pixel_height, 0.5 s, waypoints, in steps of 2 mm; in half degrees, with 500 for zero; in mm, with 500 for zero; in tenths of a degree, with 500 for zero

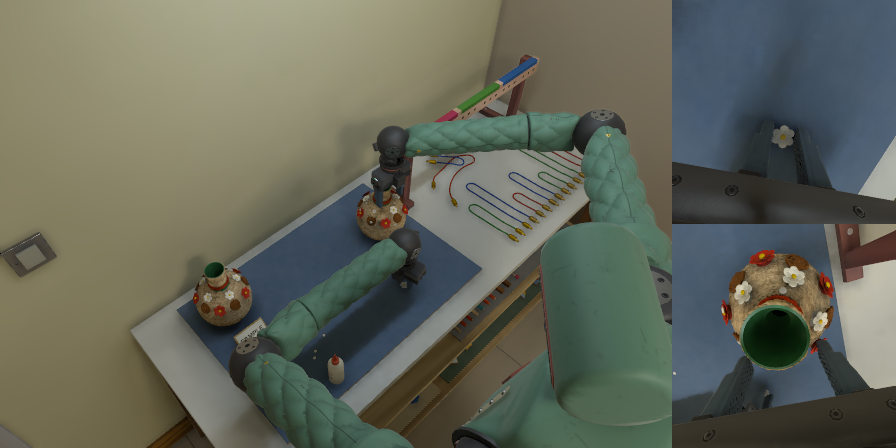R 119 1115 1084, 0 100 0, 78 0 62, 70. L 158 1276 889, 8 99 11, 80 0 -60, 23. Base. Camera 2083, -3 75 66, 100 4 0

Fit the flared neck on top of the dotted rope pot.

R394200483498511509457 L404281403500500500510 B500500500
